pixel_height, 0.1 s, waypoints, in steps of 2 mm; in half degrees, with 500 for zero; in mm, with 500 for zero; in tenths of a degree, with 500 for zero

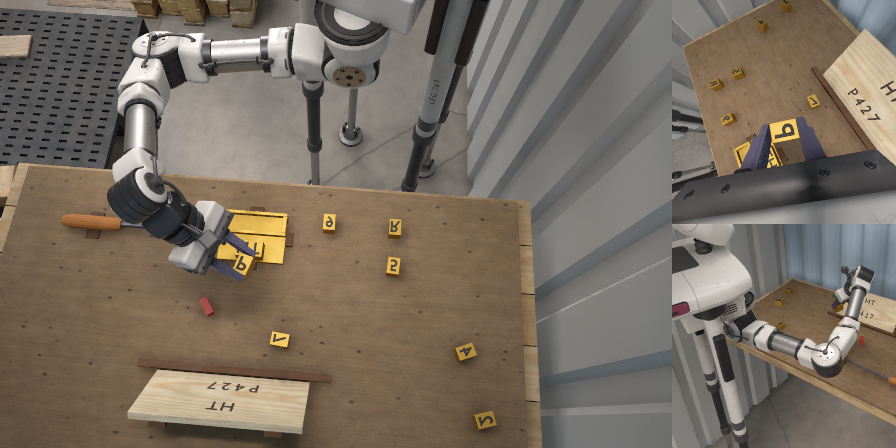R -160 891 258, 56 80 -22, -36 -1 -93, 36. Base. Camera 1878, 0 94 35, 100 0 0

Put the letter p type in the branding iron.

R239258463501470500490 B500500500
